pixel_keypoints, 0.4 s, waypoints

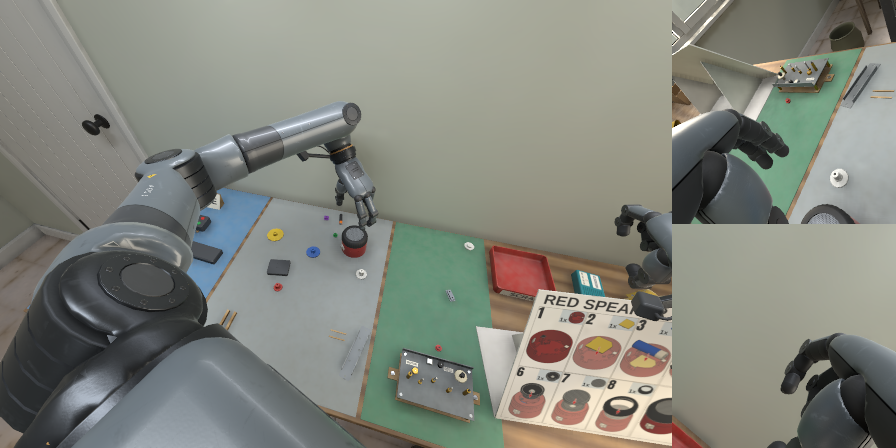R 458 42 436, 28 28 92, 19 -95 24, 26, tips 17 17 108, 27 75 109, 6 44 74, -13 40 67. L 42 -31 724, 0 67 74, -63 -58 52, 88, tips 17 5 124, 28 -99 125, 6 -99 125, -13 -40 67. Base. Camera 1516, 0 -67 -74

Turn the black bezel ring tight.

done
